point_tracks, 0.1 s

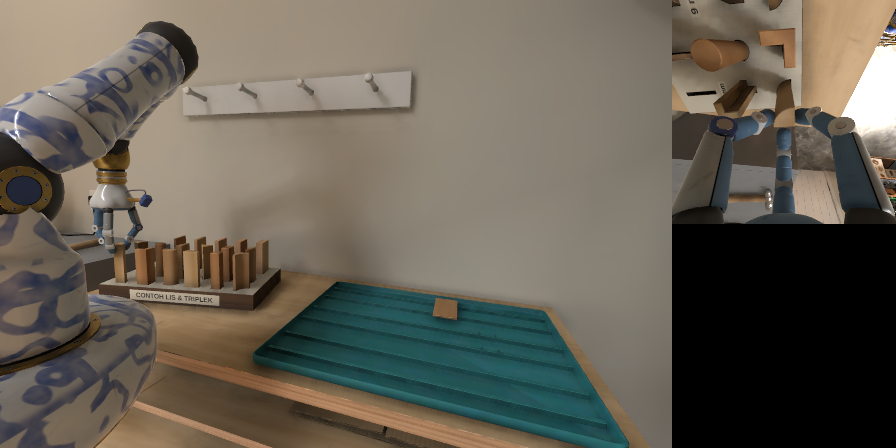R -533 52 807, -6 99 15, -66 8 -75, 19, tips 0 -20 147, 18 10 147, -11 6 144. Base. Camera 314, 3 -99 -15
0: (111.9, 194.9, 0.790)
1: (123.3, 243.5, 0.822)
2: (104.6, 245.6, 0.793)
3: (0.000, -0.020, 0.147)
4: (0.018, 0.010, 0.147)
5: (-0.011, 0.006, 0.144)
base: (0.000, 0.000, 0.000)

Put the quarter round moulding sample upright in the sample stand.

0: (112.1, 197.3, 0.791)
1: (120.1, 246.2, 0.818)
2: (108.4, 247.5, 0.799)
3: (0.000, -0.015, 0.144)
4: (0.012, 0.003, 0.144)
5: (-0.012, 0.007, 0.143)
